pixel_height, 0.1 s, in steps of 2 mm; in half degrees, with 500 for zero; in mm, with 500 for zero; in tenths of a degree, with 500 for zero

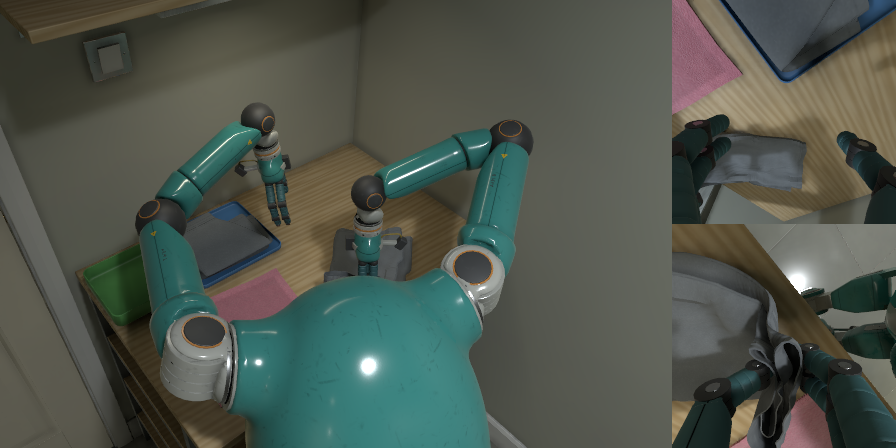R 105 937 825, 4 98 -19, 3 -19 -98, 0, tips 0 -10 146, 12 4 147, -12 5 147. L -90 870 1021, 21 98 0, -2 0 100, 100, tips 0 59 146, 12 -58 147, -12 -58 147. Base. Camera 1820, 3 67 74, 100 -4 0

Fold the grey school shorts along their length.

R365291437496500499501t500526485i500480489m500480489 L282202475500500500501t500500500i500499500m500500500
